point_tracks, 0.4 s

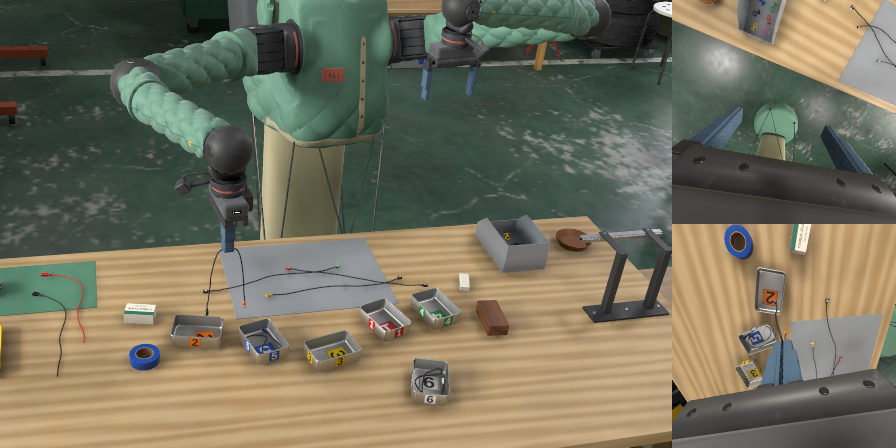R -212 40 1680, -7 85 52, -38 -51 77, 2. L 268 -316 2058, -7 85 52, -92 14 -36, 110. Camera 1123, 8 -85 -52
0: (227.3, 190.2, 1.617)
1: (228.3, 246.5, 1.672)
2: (225.2, 240.6, 1.689)
10: (454.2, 42.8, 1.995)
11: (422.9, 93.3, 2.034)
12: (470.3, 88.6, 2.082)

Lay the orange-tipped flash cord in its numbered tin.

0: (200.5, 199.2, 1.581)
1: (199.1, 257.0, 1.633)
2: (201.9, 250.2, 1.653)
10: (454.2, 42.7, 1.995)
11: (422.8, 93.2, 2.034)
12: (470.2, 88.5, 2.082)
